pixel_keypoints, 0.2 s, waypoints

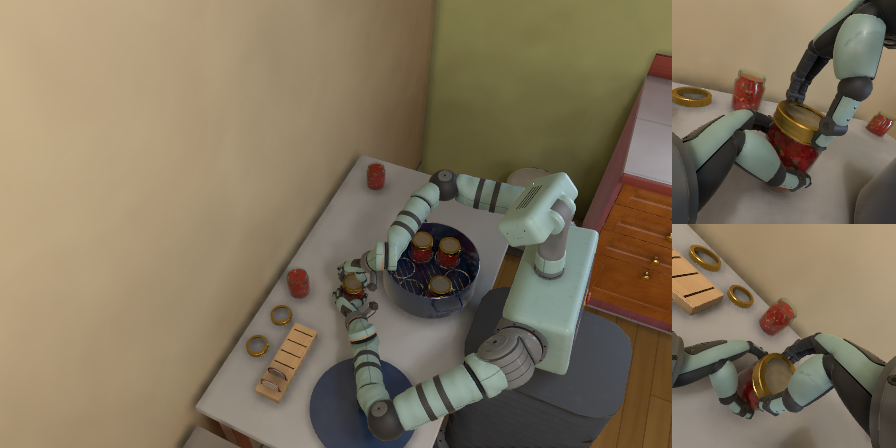R 51 173 1708, 4 65 76, -86 -37 36, 58, tips 13 5 105, 18 75 105, 4 76 105. L 54 207 1753, 38 -38 85, 92 28 -29, 59, tips 13 -4 105, 18 -75 105, 4 -77 105. Base. Camera 2345, -4 -65 -76

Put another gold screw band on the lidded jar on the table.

R515549500521598497511574502t502524497i498484499m499491499 L502630499527606501507595498t501474497i498517499m500510499 B500499500
